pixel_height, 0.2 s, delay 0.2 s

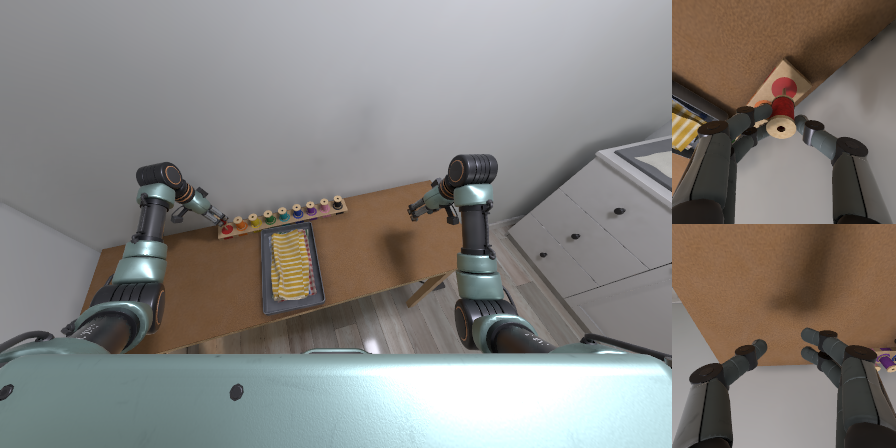R 272 562 418, -8 97 24, -96 -1 -29, 37, tips 0 -28 145, 12 27 147, -12 27 146. L -409 633 453, 14 97 18, -80 0 60, 22, tips 0 19 145, 12 -21 147, -12 -19 147. Base. Head 0 56. Camera 732, 0 83 56, 100 0 0

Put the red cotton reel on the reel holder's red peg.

R422212170500500500501t500500500i500500500m500500500 L217217095500500500485t500489496i500510497m500509497 B500500500
